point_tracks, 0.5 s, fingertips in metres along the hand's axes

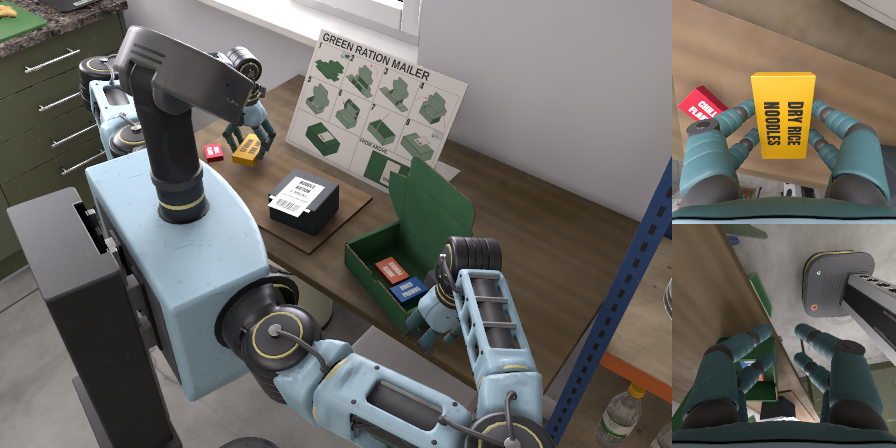R 159 183 1028, -12 60 79, -85 35 -39, 23, tips 19 -20 131, 19 19 131, -19 19 131, -19 -20 131. L -209 -188 1530, -1 74 67, 94 24 -25, 50, tips 19 33 131, 19 -34 131, -19 -33 131, -19 33 131. Base. Camera 1815, 1 -74 -68
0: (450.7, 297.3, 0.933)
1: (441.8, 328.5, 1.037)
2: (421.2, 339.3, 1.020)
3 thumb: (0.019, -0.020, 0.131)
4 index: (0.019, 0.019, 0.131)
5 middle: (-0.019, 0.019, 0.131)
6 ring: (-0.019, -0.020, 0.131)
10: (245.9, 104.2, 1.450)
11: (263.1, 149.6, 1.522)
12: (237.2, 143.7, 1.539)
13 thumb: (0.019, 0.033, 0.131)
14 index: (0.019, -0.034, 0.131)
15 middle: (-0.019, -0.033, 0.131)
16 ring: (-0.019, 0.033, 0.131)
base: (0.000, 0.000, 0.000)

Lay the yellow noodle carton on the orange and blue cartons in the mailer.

0: (450.5, 297.3, 0.933)
1: (441.6, 328.6, 1.037)
2: (420.8, 339.4, 1.020)
5 middle: (-0.019, 0.020, 0.131)
6 ring: (-0.019, -0.019, 0.131)
10: (249.3, 77.6, 1.382)
11: (264.6, 125.3, 1.457)
12: (242.7, 121.5, 1.469)
13 thumb: (0.019, 0.025, 0.130)
14 index: (0.019, -0.022, 0.129)
15 middle: (-0.019, -0.022, 0.129)
16 ring: (-0.019, 0.022, 0.129)
